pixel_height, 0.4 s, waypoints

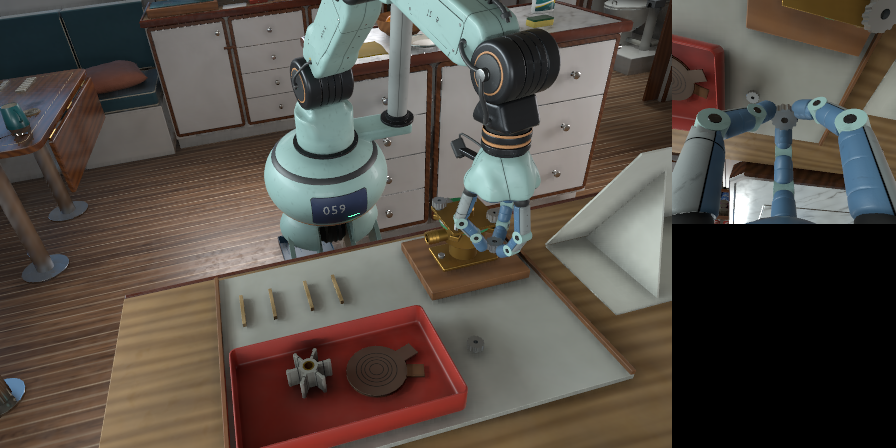R 192 436 562, 1 100 0, 100 -1 -6, 17, tips 0 -17 146, 15 8 146, -14 8 146. Base. Camera 593, -5 56 82, 100 8 0

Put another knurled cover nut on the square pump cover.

R480224166500403501485t500512495i484490491m516492491
